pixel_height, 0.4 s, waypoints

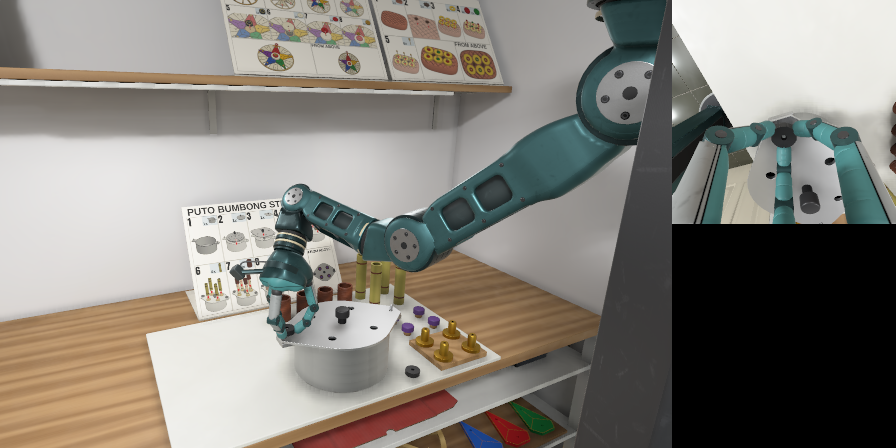R -85 445 790, 0 100 0, 35 0 94, 24, tips 0 -20 150, 18 10 151, -17 10 151. Base. Camera 573, 1 28 96, 100 -2 0

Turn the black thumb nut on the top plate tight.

R286326128500606500484t500510496i486492492m515491492 B500500500
